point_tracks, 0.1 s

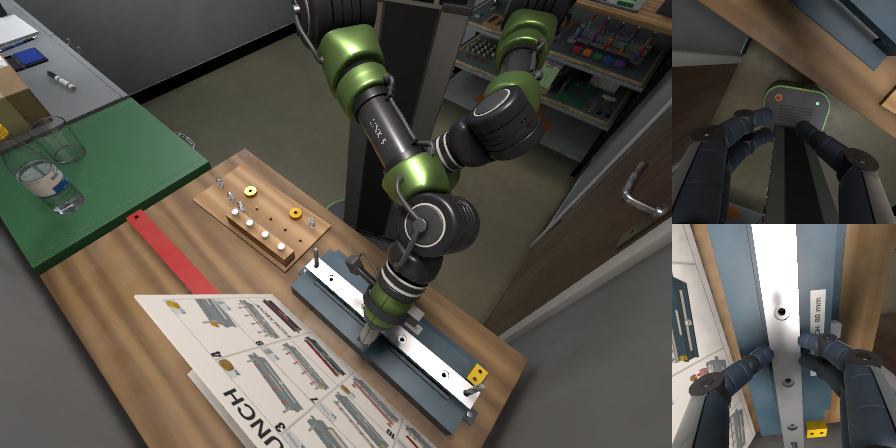R 79 165 545, 2 53 85, 67 -64 39, 23, tips 0 -19 145, 12 21 146, -12 21 146. L 156 -21 631, -2 58 81, -97 -22 13, 22, tips 0 20 146, 12 -19 147, -12 -19 147. Base. Camera 604, 2 -58 -82
0: (391.0, 297.0, 0.444)
1: (374.0, 331.2, 0.537)
2: (389.7, 312.0, 0.553)
3: (0.000, -0.019, 0.145)
4: (0.012, 0.021, 0.146)
5: (-0.012, 0.021, 0.146)
10: (431.6, 167.6, 0.533)
11: (404.4, 209.7, 0.634)
12: (426.2, 214.5, 0.628)
13: (0.000, 0.020, 0.146)
14: (0.012, -0.019, 0.147)
15: (-0.012, -0.019, 0.147)
base: (0.000, 0.000, 0.000)

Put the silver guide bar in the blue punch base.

0: (390.8, 297.6, 0.444)
1: (376.4, 328.5, 0.540)
2: (387.2, 315.3, 0.551)
3: (0.000, -0.018, 0.145)
4: (0.012, 0.020, 0.146)
5: (-0.012, 0.020, 0.146)
10: (431.5, 167.7, 0.533)
11: (404.3, 209.8, 0.634)
12: (426.2, 214.6, 0.628)
13: (0.000, 0.021, 0.146)
